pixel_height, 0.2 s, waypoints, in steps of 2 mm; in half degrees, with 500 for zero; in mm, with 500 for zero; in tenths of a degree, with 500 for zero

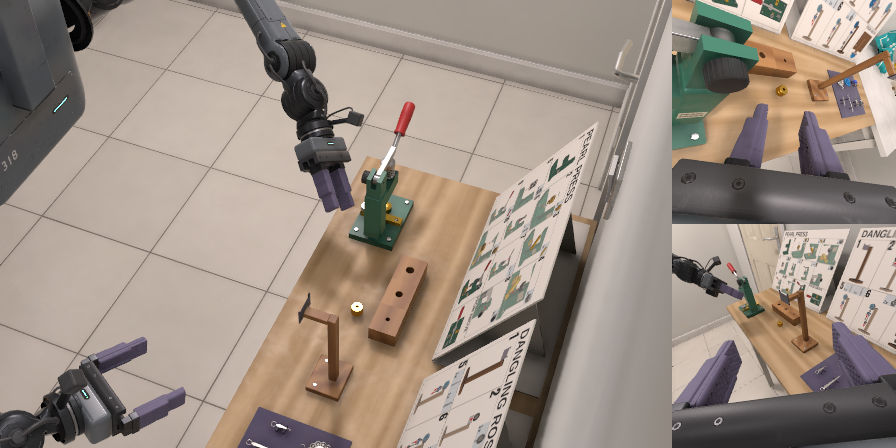R -254 1057 651, 77 21 60, 62 0 -79, 94. L 1 1181 1086, 30 51 -81, -63 -52 -57, 34. Base. Camera 2114, 0 75 66, 100 0 0

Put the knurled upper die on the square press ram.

R156372529 L337230454504508474500 B500500500
